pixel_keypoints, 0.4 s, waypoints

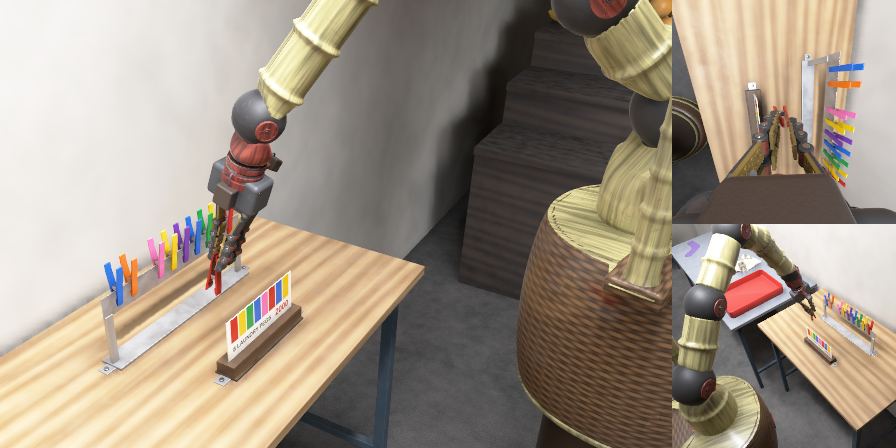R -199 51 1150, -31 76 57, -82 -52 25, 14. Camera 819, 3 -89 -46

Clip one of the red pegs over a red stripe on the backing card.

R421492495411577496401568493
